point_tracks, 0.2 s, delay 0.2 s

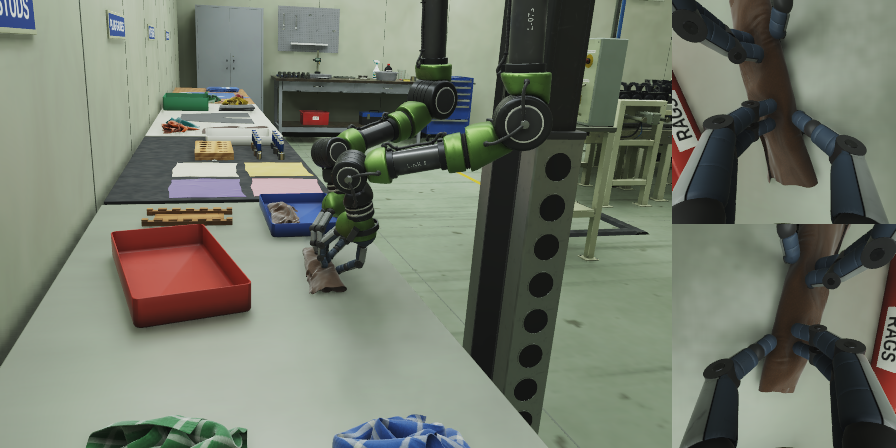R -23 63 1412, -27 94 -19, -72 -33 -61, 16, tips 0 -17 146, 12 16 147, -12 17 147. L -5 90 1327, -43 72 54, 86 52 -1, 17, tips 0 18 145, 12 -16 147, -12 -16 146. Base. Camera 1316, 4 -96 -29
0: (339.0, 202.4, 1.435)
1: (331.0, 251.6, 1.423)
2: (320.1, 247.0, 1.401)
3: (0.000, -0.017, 0.146)
4: (0.012, 0.016, 0.147)
5: (-0.012, 0.017, 0.147)
10: (356.9, 224.6, 1.261)
11: (339.8, 267.0, 1.327)
12: (325.9, 258.6, 1.327)
13: (0.000, 0.018, 0.145)
14: (0.012, -0.016, 0.147)
15: (-0.012, -0.016, 0.146)
base: (0.000, 0.000, 0.000)

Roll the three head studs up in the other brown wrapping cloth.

0: (343.1, 194.8, 1.436)
1: (332.0, 243.2, 1.422)
2: (321.0, 237.5, 1.400)
3: (0.000, -0.018, 0.146)
5: (-0.012, 0.016, 0.147)
10: (362.2, 217.5, 1.252)
11: (341.5, 259.8, 1.315)
12: (327.9, 250.7, 1.314)
13: (0.000, 0.017, 0.145)
